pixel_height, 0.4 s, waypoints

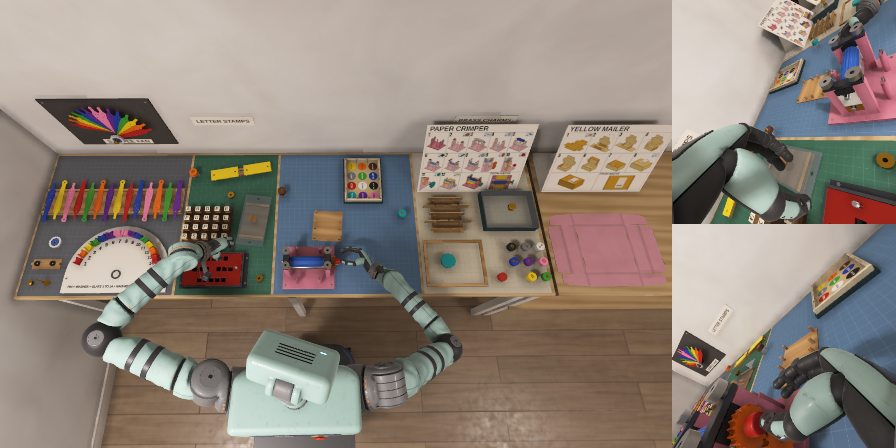R 31 1335 394, -100 1 0, 0 31 95, 27, tips 13 20 104, 20 60 106, 5 59 106. L -375 1221 375, -1 100 0, -63 0 -78, 38, tips 13 -14 104, 20 -64 105, 5 -64 105. Base. Camera 1420, 0 93 37, 100 0 0

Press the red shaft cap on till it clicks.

R339256085500500500501t500499500i500500500m500500500 L225251199500500500499t500500500i500500500m500500500 B500500500
